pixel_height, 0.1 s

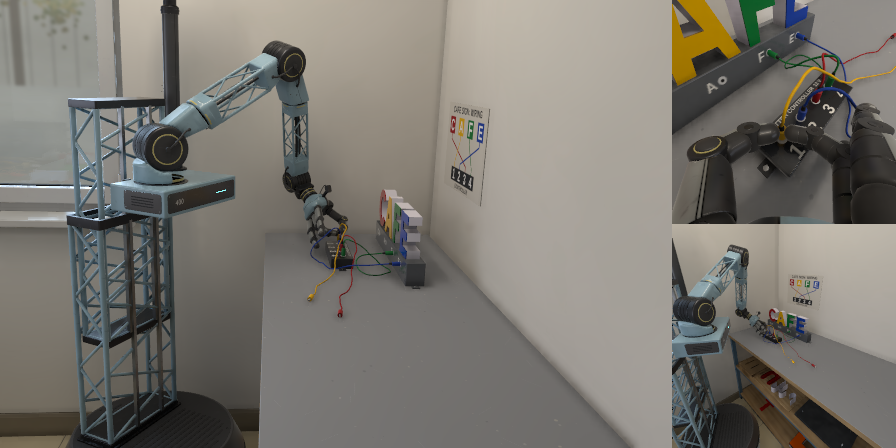R 29 558 2143, 58 57 -58, -72 2 -70, 5, tips 0 -18 160, 30 102 174, 0 11 162, -30 93 177. Base. Camera 630, 1 24 97, 100 -4 0

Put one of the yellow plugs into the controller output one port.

R337234068500500500495t500511494i500505497m500484491r500500501 B500500500
